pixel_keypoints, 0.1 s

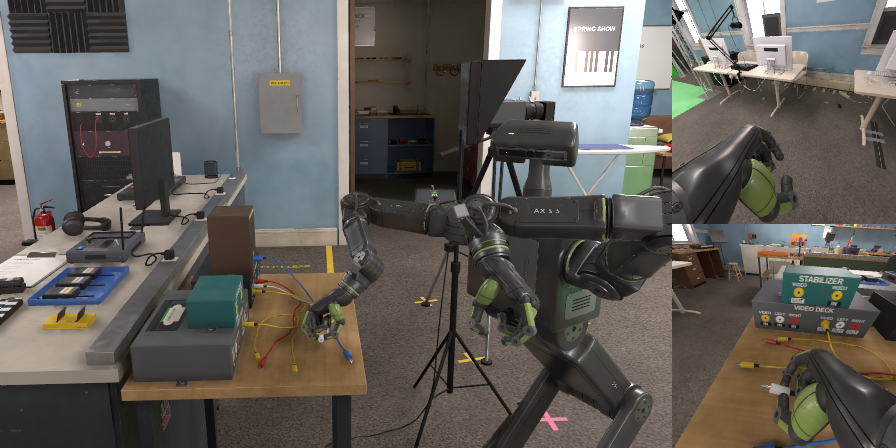R -35 286 1388, -5 96 -29, -98 0 18, 0, tips 17 36 106, 22 57 107, 6 44 63, -10 41 57, -21 40 52. L 240 183 877, -37 92 -13, -70 -19 68, 12, tips 17 -27 106, 18 -66 108, 6 -43 74, -10 -40 66, -21 -39 59. Base. Camera 1516, -1 -96 -26

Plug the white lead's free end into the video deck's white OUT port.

R485594510483666510475665512t502512493i499487493m500501499r500500500l500500500 L680568500647673498662682502t500500500i500500500m500500500r500500499l500500500 B500500500
